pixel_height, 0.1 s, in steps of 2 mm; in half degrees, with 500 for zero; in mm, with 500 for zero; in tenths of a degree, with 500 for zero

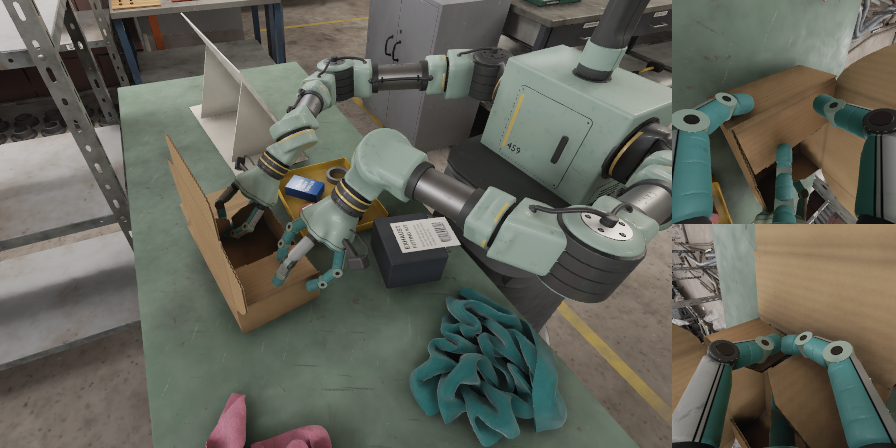R -206 577 556, -58 71 -41, 79 61 -4, 1, tips 0 -9 144, 5 1 142, -11 1 144. L -59 511 399, -57 78 -26, -38 -53 -76, 63, tips 0 40 146, 35 -21 147, -33 -19 146. Base. Camera 1460, 2 71 71, 100 -3 0

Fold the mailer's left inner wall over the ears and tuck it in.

R228233435500501503499t500510494i489496493m516496491 L290271474500499500506t500503500i502499499m495496501 B500500500
